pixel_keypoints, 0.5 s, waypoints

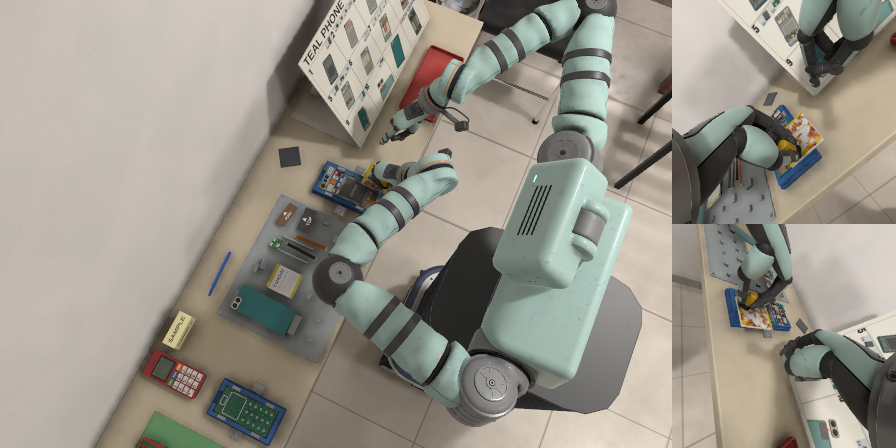R 155 -205 1305, 0 30 96, -98 21 -6, 0, tips 27 68 75, 18 89 104, 5 34 54. L 112 -93 1278, 1 29 96, 90 41 -13, 5, tips 12 -30 105, 21 -47 105, 5 -48 105. Base. Camera 1257, 0 -29 -96

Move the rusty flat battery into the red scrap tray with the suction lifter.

R573326503571362502562365502t500500499i500499500m500500500 L553402502553437502545432501t503482493i497512495m500507497 B501370500
